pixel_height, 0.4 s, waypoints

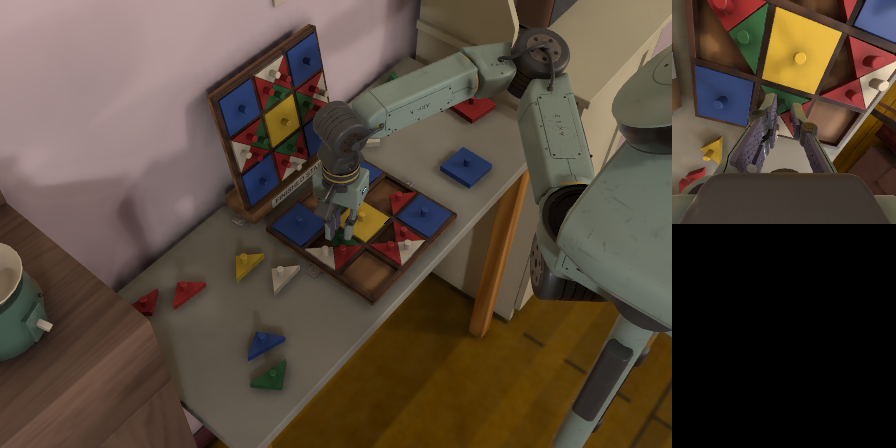R -5 1075 870, -1 100 0, 92 1 -40, 18. Base. Camera 1133, -1 77 63, 100 1 0

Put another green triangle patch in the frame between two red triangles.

R310282069500526499512 B500500500
